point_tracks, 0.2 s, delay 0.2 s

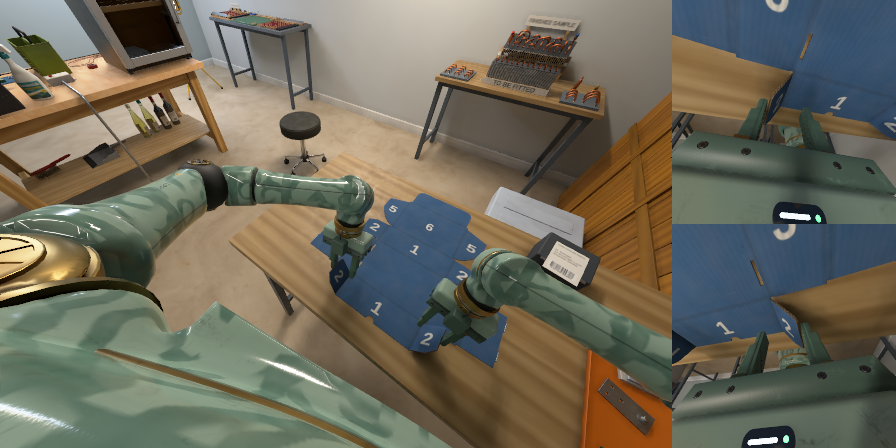R 214 232 490, -27 72 64, 75 57 -33, 46. L 19 115 584, -8 83 55, 83 36 -43, 46. Base. Camera 592, 0 -63 -78
0: (468.4, 301.9, 0.414)
1: (419.6, 318.3, 0.501)
2: (446.8, 340.4, 0.479)
10: (347.5, 229.6, 0.517)
11: (353.4, 272.9, 0.569)
12: (332.0, 261.5, 0.598)
base: (0.000, 0.000, 0.000)

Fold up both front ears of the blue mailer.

0: (458.7, 300.2, 0.410)
1: (407.0, 307.3, 0.503)
2: (425.7, 325.9, 0.494)
10: (351.6, 234.5, 0.501)
11: (365.4, 278.4, 0.545)
12: (346.8, 271.2, 0.575)
